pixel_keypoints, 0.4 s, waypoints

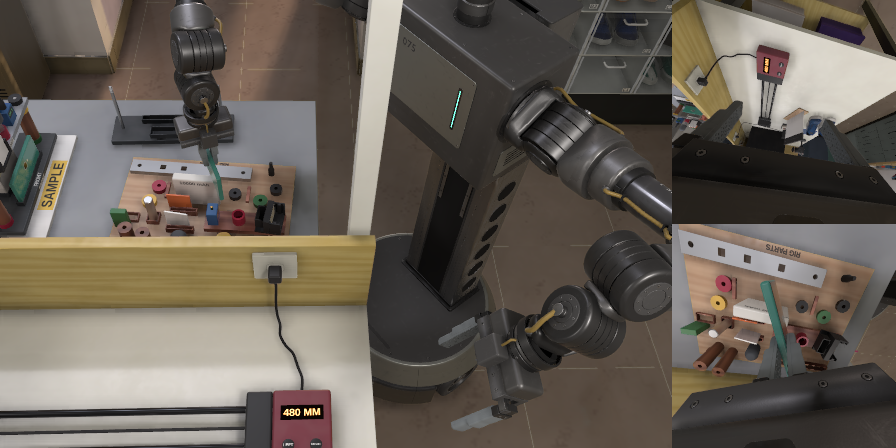R -273 -142 1392, -4 59 81, 92 -29 25, 9. L 165 217 891, -60 49 63, 5 81 -58, 110. Base. Camera 1226, 4 -58 -81

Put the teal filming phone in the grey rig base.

R350294536353353537361356530 L685685500 B500500500
